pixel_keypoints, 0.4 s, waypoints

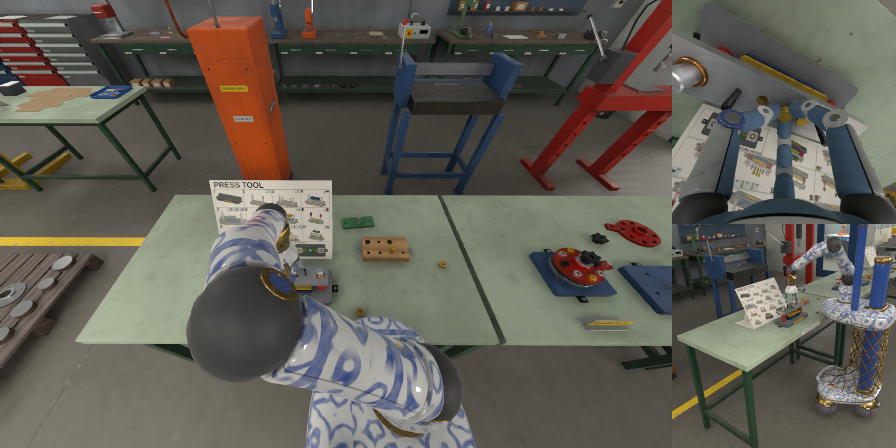R -153 151 700, -2 65 76, -100 -6 3, 11, tips 0 -13 146, 13 7 146, -11 7 146. Base. Head 0 50. Camera 1603, 0 -65 -76

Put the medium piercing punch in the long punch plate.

R444539500456571499444570500t500498500i501501500m499501500 B500500500 E499500
